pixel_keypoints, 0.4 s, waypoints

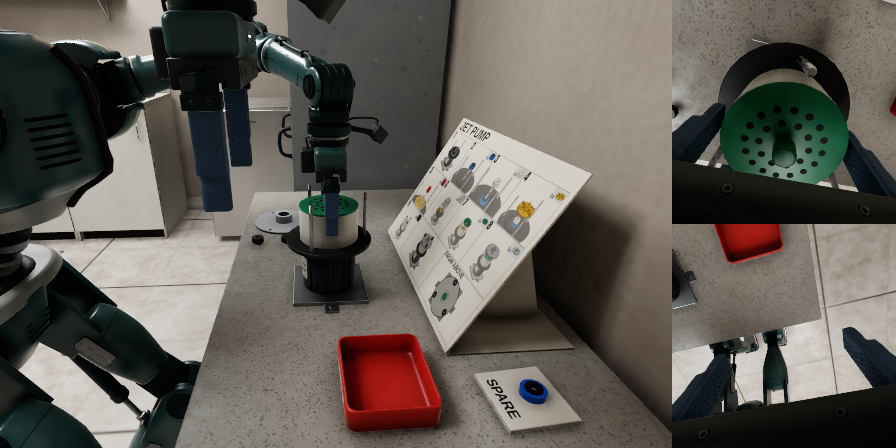R -91 -46 356, 0 91 41, 7 41 -91, 110. L -12 -17 699, 0 92 40, 8 40 -92, 110. Base. Camera 404, 0 -92 -40

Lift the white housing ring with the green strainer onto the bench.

R378190500405392500380459501 L491380500495505512490467492 B500500500
